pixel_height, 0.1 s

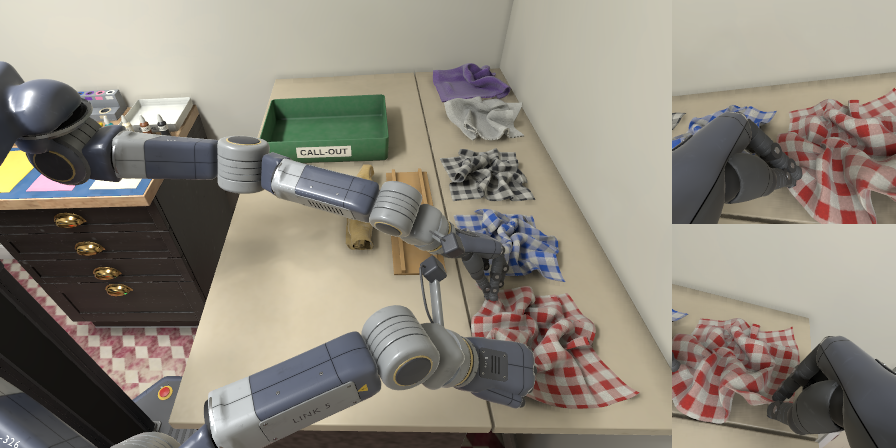R 195 580 290, 21 91 36, 96 -13 -24, 0, tips 16 38 126, 17 52 126, 6 45 63, -10 43 55, -22 42 51. L 223 598 430, 26 91 -34, -91 11 -39, 0, tips 14 -46 125, 24 -47 125, 6 -58 125, -10 -44 55, -22 -42 50. Base. Camera 641, -5 70 72, 100 7 0

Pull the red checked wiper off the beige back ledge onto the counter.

R500364075495499496500t502525490i504479491m500500500r499501500l500500500 L487284059505506496501t503479492i496507497m500510495r500501500l500500500 B500500500
